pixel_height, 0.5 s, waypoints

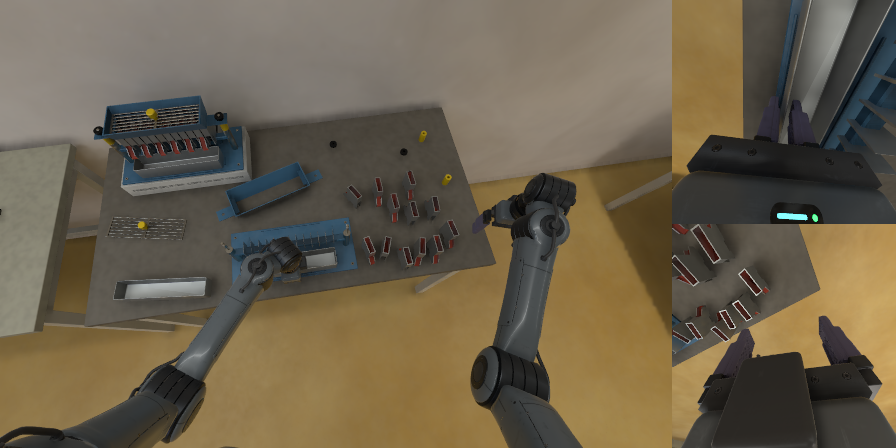R 419 744 271, 0 100 0, 99 0 -16, 94. L -129 928 203, -1 100 1, -15 -2 99, 17. Base. Camera 966, 0 93 36, 100 0 0

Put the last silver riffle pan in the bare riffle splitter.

R496229223 L282267091500501500511 B500500500
